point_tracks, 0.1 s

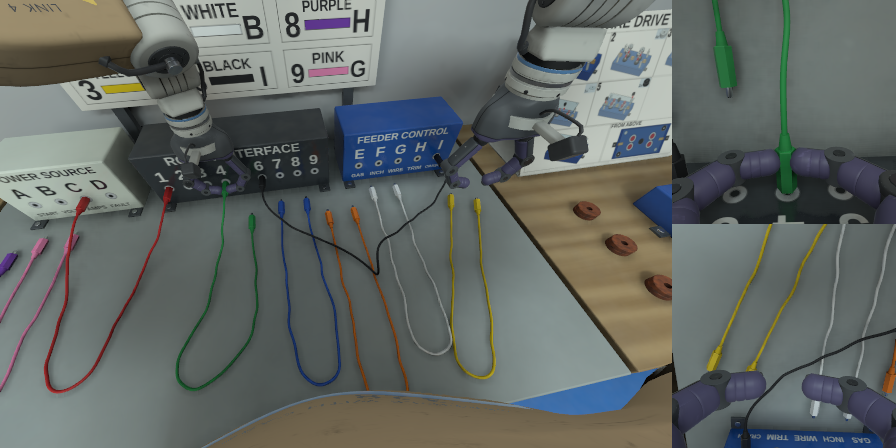R 212 -59 393, 0 59 80, -98 15 -11, 22, tips 0 -20 130, 0 19 130. L -222 -63 516, 0 60 80, -98 14 -10, 5, tips 0 12 130, 0 -10 131. Base. Camera 415, 0 -60 -80
0: (516.5, 111.0, 0.297)
1: (484.6, 182.8, 0.396)
2: (459.4, 186.4, 0.391)
3: (0.000, -0.020, 0.130)
4: (0.000, 0.019, 0.130)
10: (200.2, 141.3, 0.420)
11: (219.1, 192.9, 0.514)
12: (232.0, 191.2, 0.517)
13: (0.000, 0.012, 0.130)
14: (0.000, -0.010, 0.131)
base: (0.000, 0.000, 0.000)

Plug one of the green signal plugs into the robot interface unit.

0: (515.7, 110.9, 0.298)
1: (484.2, 182.6, 0.397)
2: (458.9, 186.2, 0.392)
10: (200.1, 138.1, 0.423)
11: (220.3, 189.4, 0.519)
12: (230.4, 188.2, 0.521)
13: (0.000, -0.005, 0.118)
14: (0.000, 0.017, 0.110)
